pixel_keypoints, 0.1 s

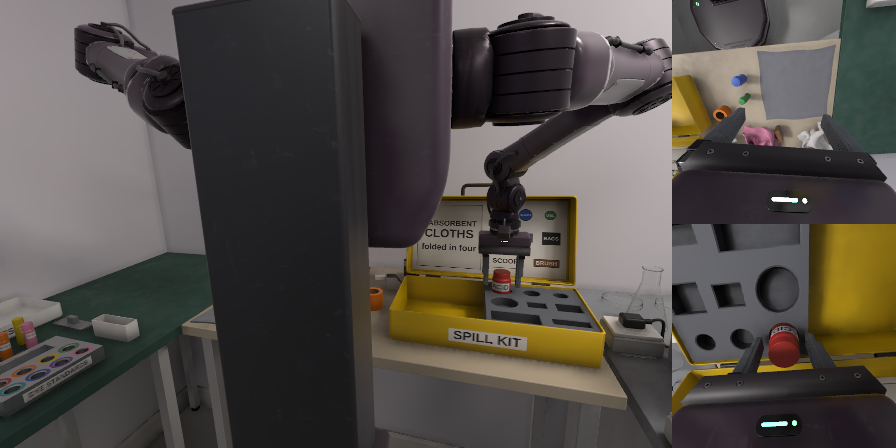R 407 139 883, 5 97 22, -94 -3 35, 60. L -199 -56 928, 5 97 22, -86 -7 50, 110. Base. Camera 450, -5 -97 -22

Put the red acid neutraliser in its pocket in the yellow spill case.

R666512500683585498644581501 L418396500
